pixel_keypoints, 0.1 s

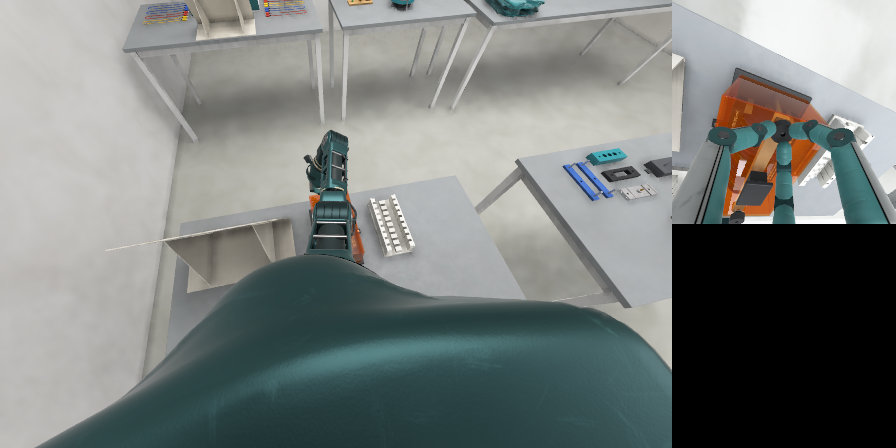R -29 -121 871, 19 44 88, 98 -17 -12, 18, tips 0 -20 152, 14 8 150, -14 8 150. Base. Camera 1674, 0 -45 -89

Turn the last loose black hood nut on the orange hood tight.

R485421506489452503494453501t500522488i478487485m524486483 B500500500
